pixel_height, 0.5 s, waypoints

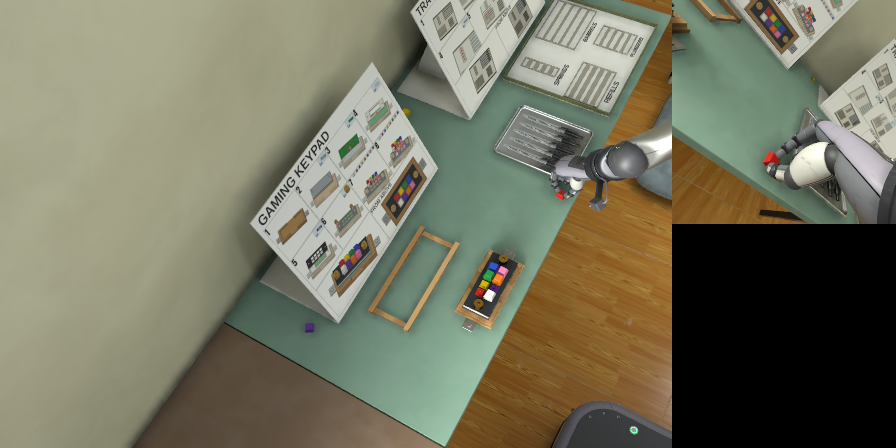R 346 1297 849, 0 100 0, -75 0 66, 2, tips 13 29 104, 13 51 105, 6 37 57, -8 34 52. Base. Camera 1312, -9 85 52, 99 10 0

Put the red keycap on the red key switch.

R563184049499499499498t501508497i502492497m500500496r500500497 B500500500
